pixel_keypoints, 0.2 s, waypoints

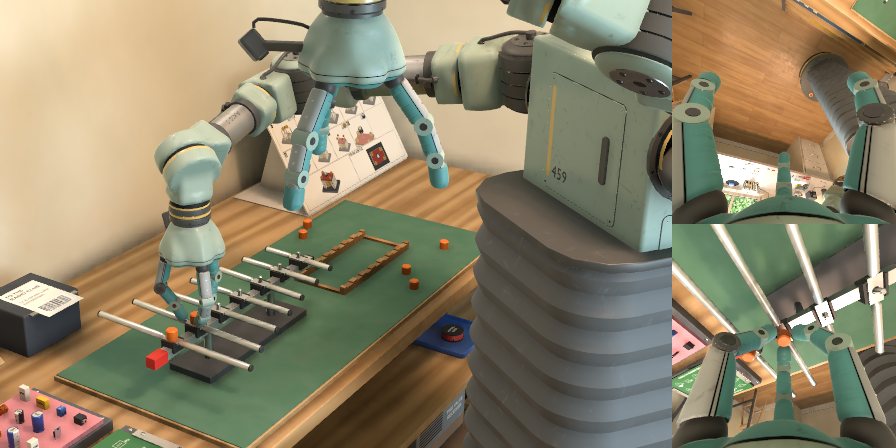R -210 130 1669, -1 92 40, 100 2 -3, 21, tips 0 -18 147, 16 10 147, -16 9 147. L 13 -51 1042, -1 92 40, -38 -37 85, 142, tips 0 82 147, 71 -41 147, -71 -41 147. Base. Camera 906, 1 -92 -40

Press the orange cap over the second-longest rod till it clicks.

R356515499345624499375625499t500501500i501500499m500500500 B500500500
